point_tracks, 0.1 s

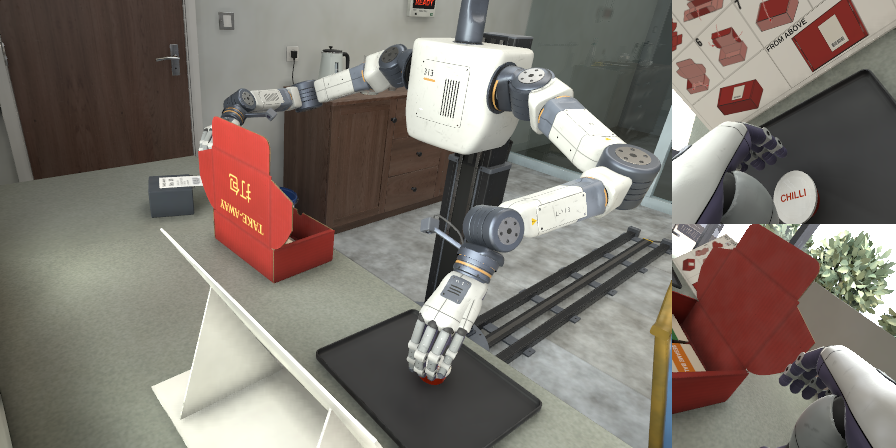R -296 -156 1241, -13 99 -6, -11 -8 -99, 65, tips 15 7 124, 21 86 125, 4 86 125, -13 87 122, -27 89 109. L 157 207 772, -6 90 44, 66 -29 69, 77, tips 15 -1 125, 21 -93 125, 4 -93 125, -12 -93 121, -28 -95 107. Base. Camera 1366, 6 -90 -44
0: (228.1, 118.6, 1.248)
1: (227.0, 166.5, 1.283)
2: (215.8, 160.1, 1.199)
3: (0.015, 0.007, 0.124)
4: (0.021, 0.086, 0.125)
5: (0.004, 0.086, 0.125)
6: (-0.013, 0.087, 0.122)
7: (-0.027, 0.089, 0.109)
10: (442.9, 288.4, 0.719)
11: (446.4, 336.6, 0.805)
12: (415.1, 365.3, 0.738)
13: (0.015, -0.001, 0.125)
14: (0.021, -0.093, 0.125)
15: (0.004, -0.093, 0.125)
16: (-0.012, -0.093, 0.121)
17: (-0.028, -0.095, 0.107)
base: (0.000, 0.000, 0.000)

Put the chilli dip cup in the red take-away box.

0: (228.0, 118.6, 1.248)
1: (227.0, 166.6, 1.282)
2: (215.8, 160.1, 1.199)
10: (440.5, 296.8, 0.724)
11: (442.9, 345.0, 0.807)
12: (414.6, 371.4, 0.746)
13: (0.015, -0.005, 0.125)
14: (0.021, -0.088, 0.125)
15: (0.004, -0.088, 0.125)
16: (-0.012, -0.087, 0.121)
17: (-0.027, -0.091, 0.109)
